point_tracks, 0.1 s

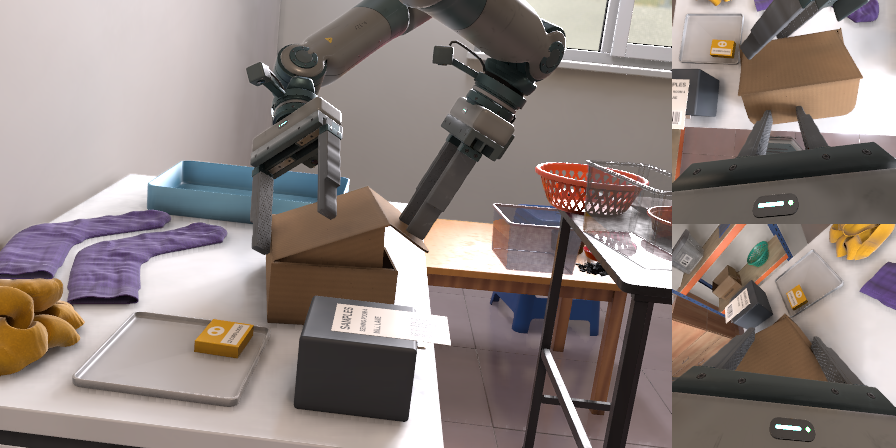R -54 2 1044, 0 82 -57, -73 39 56, 106. L 102 -3 1071, -52 83 18, -9 -26 96, 45. Camera 374, 9 -96 -25
0: (294.5, 149.9, 1.112)
1: (328.7, 204.2, 1.008)
2: (257.9, 243.3, 1.079)
10: (465.8, 140.9, 1.049)
11: (409.7, 214.2, 1.102)
12: (419.1, 227.5, 1.040)

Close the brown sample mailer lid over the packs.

0: (296.1, 150.5, 1.112)
1: (330.8, 204.6, 1.009)
2: (261.2, 244.5, 1.080)
10: (439.7, 135.3, 1.045)
11: (392.7, 213.6, 1.100)
12: (401.3, 226.7, 1.037)
